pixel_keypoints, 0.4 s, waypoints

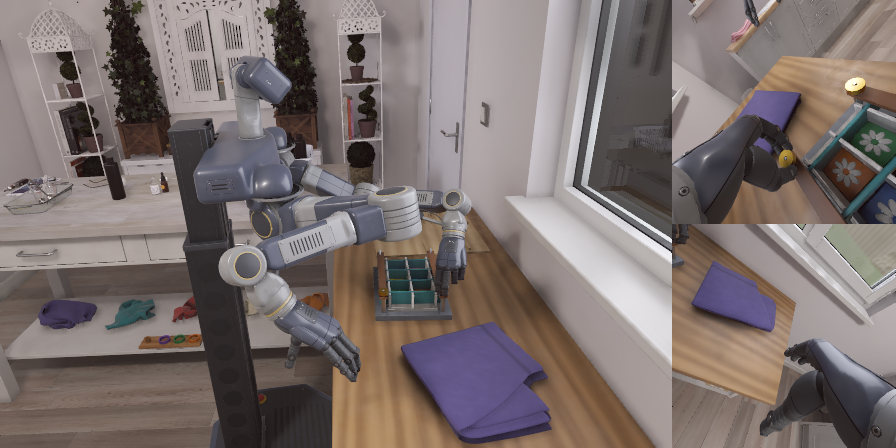R -26 252 816, 6 92 40, 99 1 -15, 96, tips 15 -12 123, 21 106 124, 4 106 125, -13 107 122, -28 104 102. L 290 174 1227, 4 93 37, 32 -36 88, 21, tips 16 -28 125, 24 -63 125, 6 -65 125, -10 -43 56, -22 -42 51. Base. Camera 755, -5 -92 -40

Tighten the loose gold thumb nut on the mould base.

R480624500 L606534500600589504612601496t500505500i500491500m500493500r500501504l500502504 B500500500
